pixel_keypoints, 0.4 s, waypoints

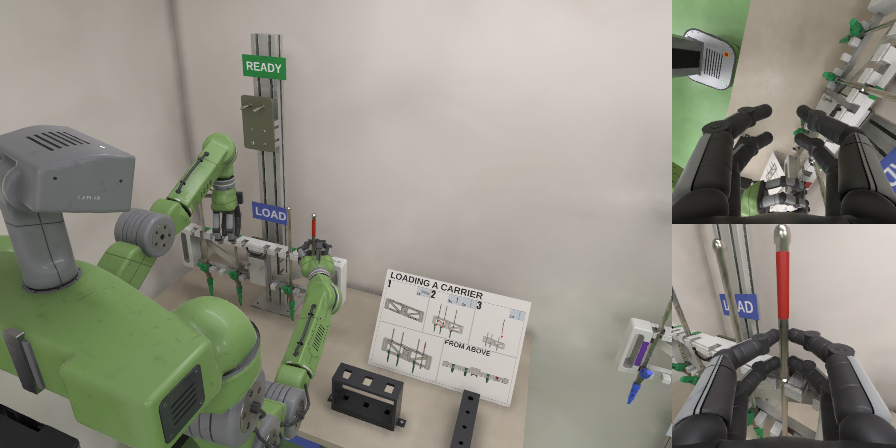R -67 71 1400, -14 -46 88, 99 -4 14, 6, tips 19 -11 146, 18 11 147, -18 11 147, -18 -11 146. L -304 33 1336, -2 89 46, 5 -46 89, 27, tips 19 21 147, 18 -21 147, -18 -21 147, -18 21 147. Base. Camera 1056, 2 -89 -46

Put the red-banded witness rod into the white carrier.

R481567499471534499482534500t500497500i500503500m500503500r500497500 L389458499395509502391523497i500500500m500500500r500500500 B500500500
